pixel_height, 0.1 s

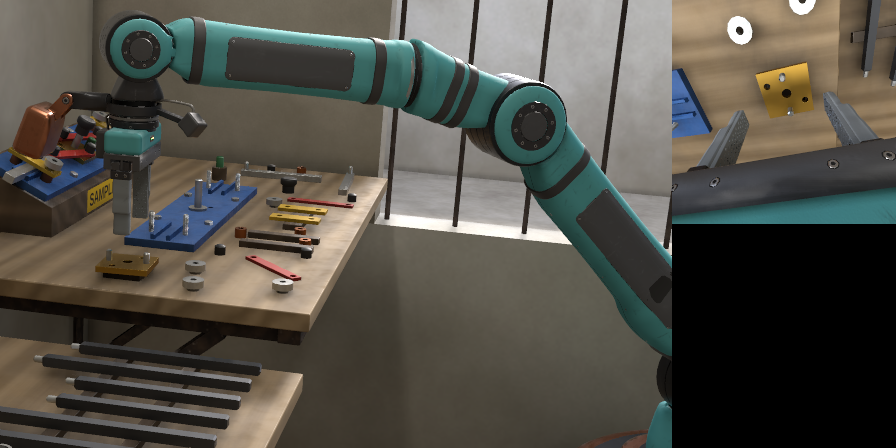R -243 369 1425, 0 100 0, -9 0 -100, 82. Camera 447, 2 24 97, 100 -7 0

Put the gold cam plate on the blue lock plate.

R127229062500500500500
